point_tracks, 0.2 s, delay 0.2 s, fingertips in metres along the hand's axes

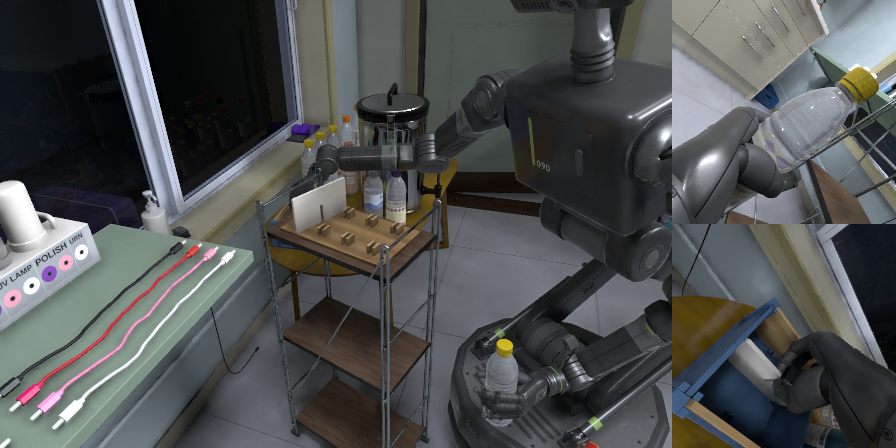R -97 -39 1553, 17 71 68, -97 1 23, 5, tips 17 40 122, 23 61 122, 4 59 119, -10 41 66, -22 39 59. L 317 348 1038, -94 -10 31, 32 -47 82, 27, tips 16 -21 124, 24 -75 128, 4 -51 115, -12 -51 117, -28 -91 108. Base. Camera 1278, -6 -86 -51
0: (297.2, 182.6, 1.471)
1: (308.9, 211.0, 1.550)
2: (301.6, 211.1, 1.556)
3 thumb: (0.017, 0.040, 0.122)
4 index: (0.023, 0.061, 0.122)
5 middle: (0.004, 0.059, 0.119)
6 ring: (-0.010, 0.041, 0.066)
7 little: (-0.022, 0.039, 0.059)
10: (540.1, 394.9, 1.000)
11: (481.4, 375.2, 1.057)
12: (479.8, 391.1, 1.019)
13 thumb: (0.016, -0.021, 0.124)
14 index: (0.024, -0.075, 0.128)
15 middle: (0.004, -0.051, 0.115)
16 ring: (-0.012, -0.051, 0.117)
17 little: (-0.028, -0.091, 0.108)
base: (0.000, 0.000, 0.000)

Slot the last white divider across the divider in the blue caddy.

0: (295.3, 168.7, 1.430)
1: (310.7, 197.8, 1.510)
2: (294.9, 199.5, 1.515)
3 thumb: (0.015, 0.024, 0.124)
4 index: (0.024, 0.071, 0.124)
5 middle: (0.005, 0.070, 0.123)
10: (540.4, 394.5, 1.000)
11: (481.3, 377.5, 1.051)
12: (480.3, 388.5, 1.024)
13 thumb: (0.017, -0.030, 0.124)
14 index: (0.024, -0.072, 0.128)
15 middle: (0.005, -0.049, 0.113)
16 ring: (-0.012, -0.048, 0.115)
17 little: (-0.027, -0.092, 0.108)
